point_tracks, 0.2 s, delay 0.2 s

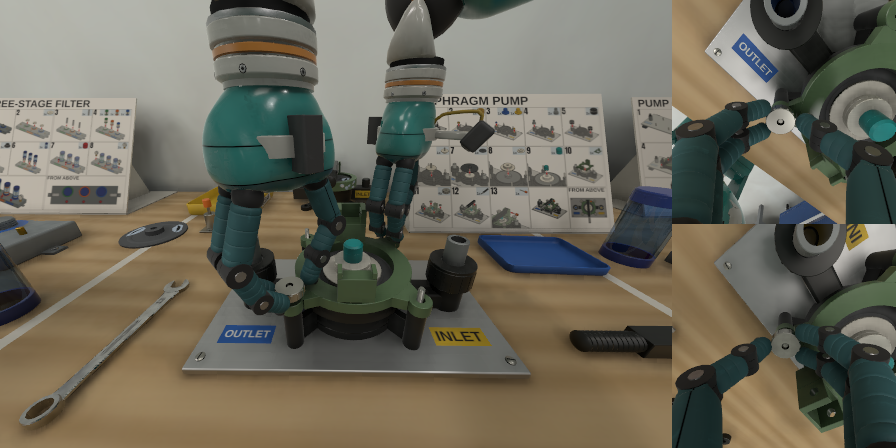R 79 1 306, -1 90 44, -53 36 -76, 20, tips 0 -20 145, 12 18 146, -12 17 146. L -39 50 201, 1 91 42, 73 -29 62, 22, tips 0 19 144, 12 -19 146, -12 -19 146. Base. Head 0 25. Camera 216, 0 -91 -42
0: (406.2, 128.0, 0.253)
1: (397.8, 218.3, 0.321)
2: (388.0, 229.0, 0.290)
3: (0.000, -0.020, 0.145)
4: (0.012, 0.018, 0.146)
5: (-0.012, 0.017, 0.146)
10: (274.8, 135.3, 0.150)
11: (309.5, 269.2, 0.213)
12: (269.8, 290.0, 0.188)
13: (0.000, 0.019, 0.144)
14: (0.012, -0.019, 0.146)
15: (-0.012, -0.019, 0.146)
base: (0.000, 0.000, 0.000)
head: (0.000, 0.438)

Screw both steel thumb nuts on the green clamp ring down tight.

0: (406.0, 128.1, 0.254)
1: (385.1, 217.4, 0.323)
2: (401.4, 230.1, 0.288)
10: (272.8, 135.6, 0.152)
11: (292.3, 264.6, 0.221)
12: (286.9, 295.2, 0.182)
13: (0.000, 0.020, 0.144)
14: (0.012, -0.020, 0.146)
15: (-0.012, -0.020, 0.146)
head: (0.002, 0.437)
